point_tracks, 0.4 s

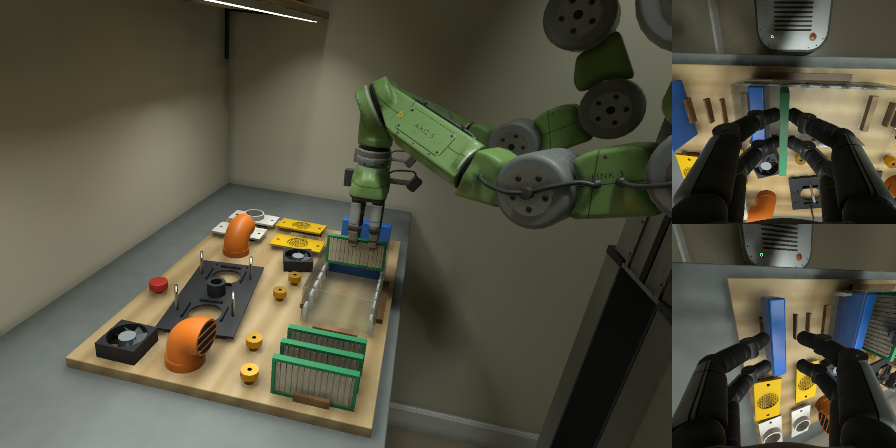R 76 -36 1049, -16 99 5, -14 2 -99, 30, tips 18 -23 146, 18 23 147, -18 23 146, -18 -23 146. L 54 30 859, -8 92 38, -19 36 -91, 5, tips 18 10 146, 18 -11 146, -18 -11 146, -18 10 146. Base. Camera 473, 10 -92 -39
0: (376.0, 156.6, 1.044)
1: (368.3, 207.7, 1.074)
2: (366.8, 207.4, 1.024)
3: (0.018, -0.023, 0.146)
4: (0.018, 0.023, 0.147)
5: (-0.018, 0.023, 0.146)
6: (-0.018, -0.023, 0.146)
10: (370.2, 178.5, 0.812)
11: (362.5, 241.1, 0.847)
12: (364.3, 236.0, 0.870)
13: (0.018, 0.010, 0.146)
14: (0.018, -0.011, 0.146)
15: (-0.018, -0.011, 0.146)
16: (-0.018, 0.010, 0.146)
base: (0.000, 0.000, 0.000)

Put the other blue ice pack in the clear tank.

0: (376.1, 156.6, 1.043)
1: (368.4, 207.7, 1.073)
2: (366.9, 207.4, 1.024)
3: (0.018, -0.022, 0.147)
4: (0.018, 0.023, 0.146)
10: (369.5, 183.3, 0.816)
11: (362.0, 245.0, 0.853)
12: (363.4, 240.8, 0.871)
13: (0.018, -0.001, 0.141)
14: (0.018, 0.004, 0.139)
15: (-0.018, 0.005, 0.139)
16: (-0.018, -0.006, 0.139)
